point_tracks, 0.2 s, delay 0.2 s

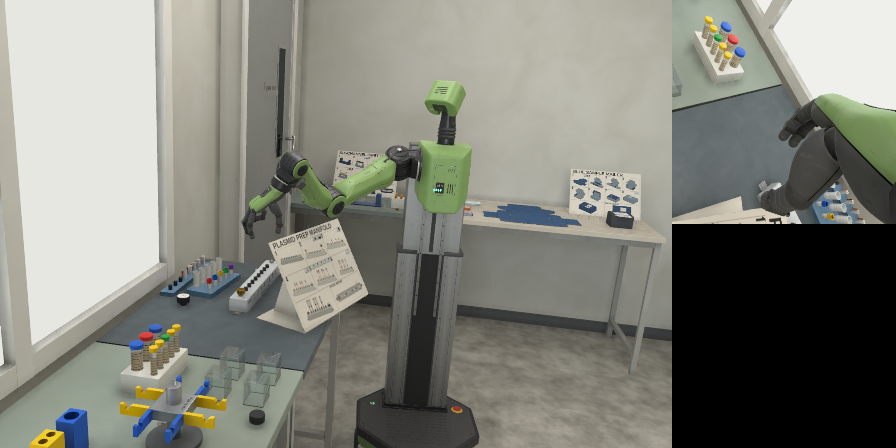R -213 23 1789, 2 92 40, -95 14 -29, 65, tips 15 7 124, 24 87 126, 7 87 125, -10 40 66. Base. Camera 803, 6 -97 -25
0: (261.2, 193.2, 1.741)
1: (277.5, 228.7, 1.801)
2: (249.9, 232.8, 1.777)
3: (0.015, 0.007, 0.124)
4: (0.024, 0.087, 0.126)
5: (0.007, 0.087, 0.125)
6: (-0.010, 0.040, 0.066)
base: (0.000, 0.000, 0.000)

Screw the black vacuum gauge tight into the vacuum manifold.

0: (261.1, 193.2, 1.742)
1: (277.4, 228.6, 1.802)
2: (249.8, 232.7, 1.778)
4: (0.024, 0.087, 0.125)
5: (0.007, 0.087, 0.126)
base: (0.074, -0.007, -0.210)
